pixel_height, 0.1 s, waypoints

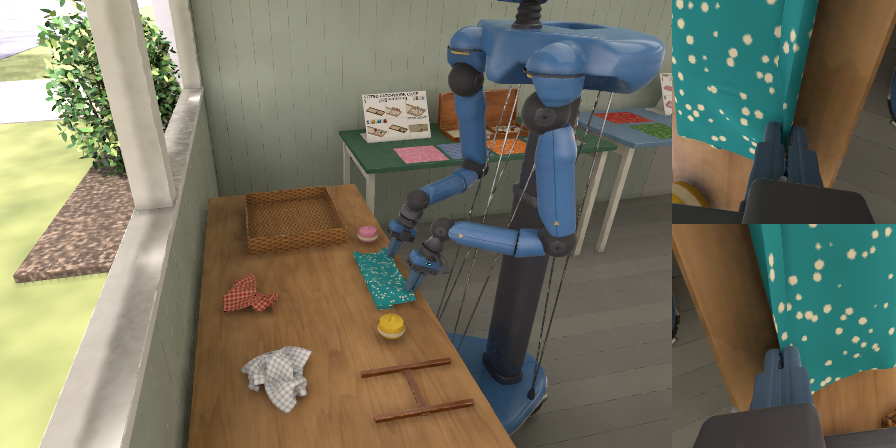R 184 897 1425, -40 91 -9, -89 -41 -18, 2. L 228 897 1216, -40 91 -9, 89 41 18, 7. Base. Camera 929, -1 48 88, 100 2 0

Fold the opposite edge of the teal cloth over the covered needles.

R390254022500500502503 L410288023500500500499 B500500500
